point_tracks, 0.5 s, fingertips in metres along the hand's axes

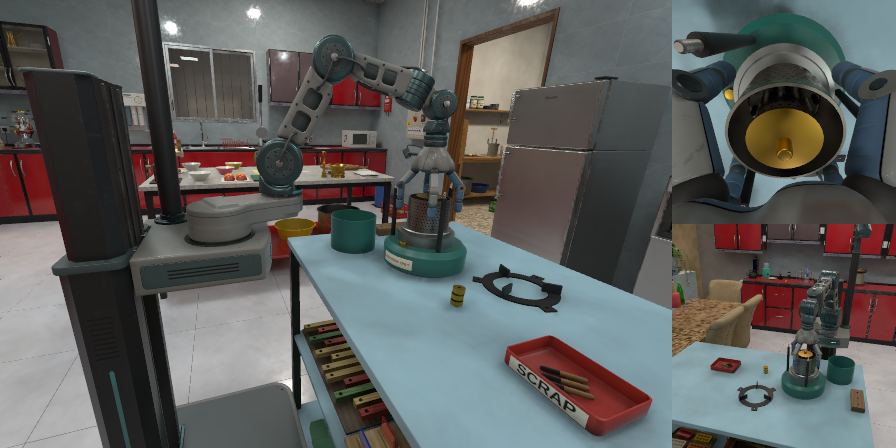R 257 -53 881, -2 96 29, 99 7 -16, 136, tips 0 -77 157, 77 0 158, 0 77 157, -77 0 158. Base. Camera 374, 2 -96 -29
0: (432.2, 160.4, 0.846)
1: (399.0, 202.5, 0.893)
2: (456.7, 205.8, 0.869)
3 thumb: (0.000, -0.077, 0.157)
4 index: (0.077, 0.000, 0.158)
5 middle: (0.000, 0.077, 0.157)
6 ring: (-0.077, 0.000, 0.158)
base: (0.000, 0.000, 0.000)

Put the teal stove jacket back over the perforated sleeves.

0: (430.3, 138.1, 0.825)
1: (396.5, 182.4, 0.872)
2: (455.4, 185.2, 0.848)
4 index: (0.078, 0.000, 0.157)
6 ring: (-0.078, 0.000, 0.158)
